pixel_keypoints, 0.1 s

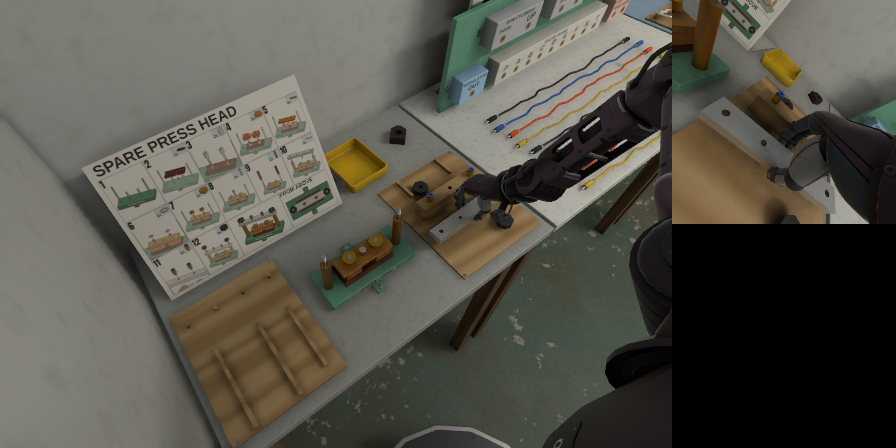R 286 -28 869, 5 58 82, -58 -65 49, 26, tips 12 20 104, 20 59 105, 6 59 105, -8 34 48, -18 34 44. Base. Camera 741, -6 -58 -81

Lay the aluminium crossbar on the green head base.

R642421429633489441622475434t503528489i498485496m498486495r500500499l500500500 B500500500
